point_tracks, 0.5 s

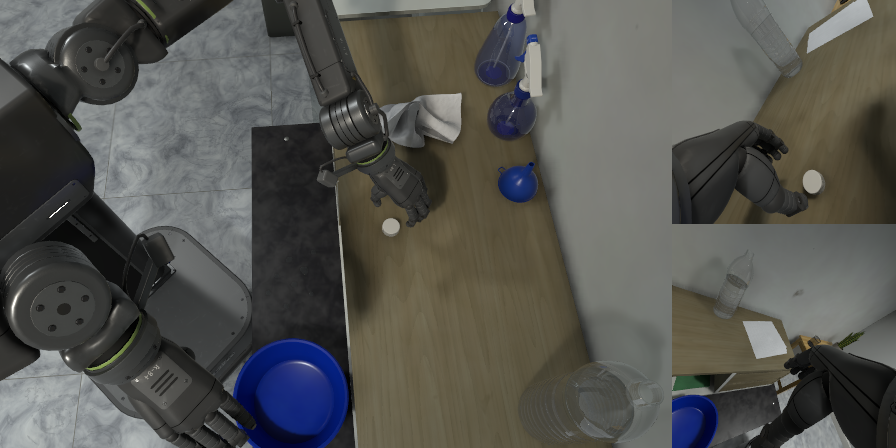R -127 172 526, 2 40 91, 75 60 -28, 81, tips 13 -10 103, 18 89 104, 3 90 105, -11 90 102, -24 88 86. L 99 -22 872, 1 40 92, -85 -47 22, 51, tips 12 -7 105, 18 -72 106, 3 -71 105, -10 -72 102, -23 -73 92. Camera 1174, -2 -40 -91
0: (174.5, 376.1, 0.417)
1: (177.1, 358.8, 0.540)
2: (245.0, 426.6, 0.512)
3: (0.013, -0.010, 0.103)
4: (0.018, 0.089, 0.104)
5: (0.003, 0.090, 0.105)
6: (-0.011, 0.090, 0.102)
7: (-0.024, 0.088, 0.086)
10: (400.6, 175.8, 0.762)
11: (375.0, 200.4, 0.880)
12: (412.1, 220.2, 0.865)
13: (0.012, -0.007, 0.105)
14: (0.018, -0.072, 0.106)
15: (0.003, -0.071, 0.105)
16: (-0.010, -0.072, 0.102)
17: (-0.023, -0.073, 0.092)

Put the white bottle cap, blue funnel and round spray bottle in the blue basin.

0: (174.1, 376.0, 0.417)
1: (176.9, 358.7, 0.540)
2: (244.7, 426.5, 0.512)
10: (399.7, 178.2, 0.768)
11: (374.5, 202.5, 0.886)
12: (411.6, 221.9, 0.870)
